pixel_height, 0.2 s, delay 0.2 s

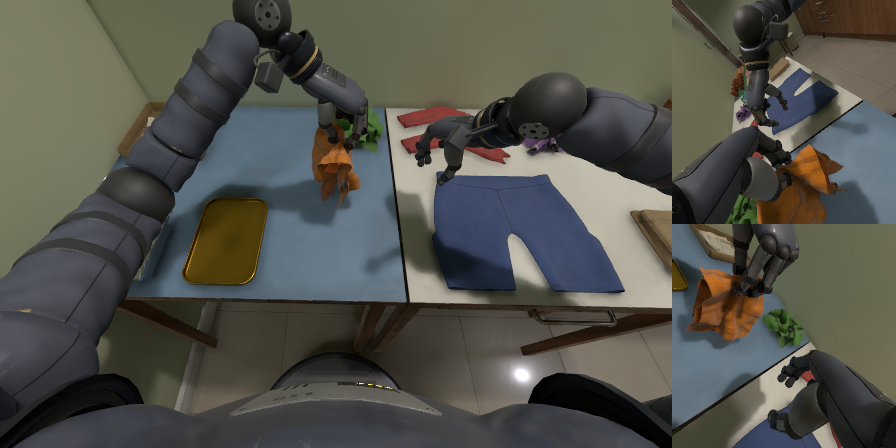R 190 392 379, 0 100 0, -42 0 91, 40, tips 15 19 124, 23 74 125, 6 74 125, -10 40 66, -21 39 59. L 11 344 396, 0 100 0, -100 0 3, 0, tips 15 -41 123, 24 -54 125, 6 -53 124, -10 -43 56, -22 -42 51. Base. Head 0 57. Camera 515, 0 84 54, 100 0 0

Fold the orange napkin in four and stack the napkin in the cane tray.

R432168123500500500499t500500500i500500500m500500500r500500500l500500500 L341140177t501489496i498506498m500506497r500500500l501500500 B500500500
